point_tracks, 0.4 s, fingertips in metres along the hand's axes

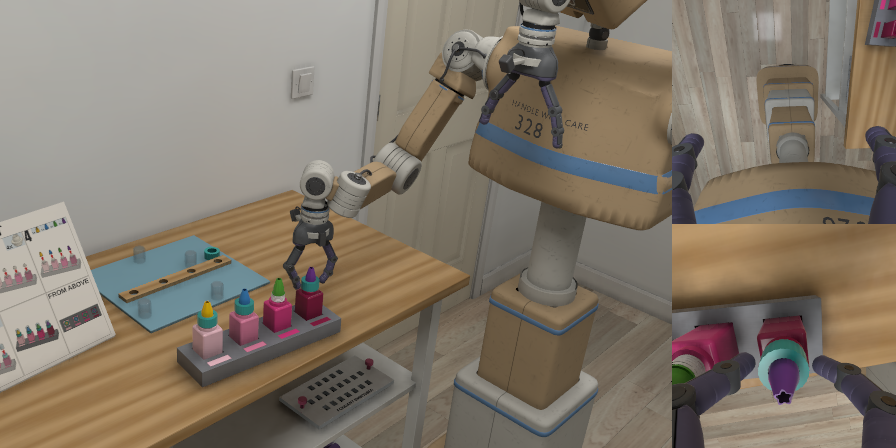R -56 121 1693, -8 90 44, 85 -17 49, 46, tips 0 -31 146, 0 31 146. L 322 -167 1365, -7 90 44, -71 -35 61, 126, tips 0 75 146, 0 -74 147. Base. Camera 973, 7 -90 -44
0: (312.6, 229.5, 1.640)
1: (295.7, 282.1, 1.677)
2: (322.1, 276.0, 1.709)
3 thumb: (0.000, -0.031, 0.146)
4 index: (0.000, 0.031, 0.146)
10: (531.5, 59.2, 1.312)
11: (484.7, 116.1, 1.409)
12: (556.4, 139.1, 1.320)
13 thumb: (0.000, 0.075, 0.146)
14 index: (0.000, -0.074, 0.147)
base: (0.000, 0.000, 0.000)

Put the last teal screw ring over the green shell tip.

0: (325.2, 222.0, 1.654)
1: (307.6, 278.4, 1.654)
2: (312.7, 268.3, 1.721)
3 thumb: (0.000, -0.033, 0.146)
4 index: (0.000, 0.033, 0.146)
10: (531.7, 59.1, 1.313)
11: (484.9, 116.0, 1.410)
12: (556.6, 139.0, 1.321)
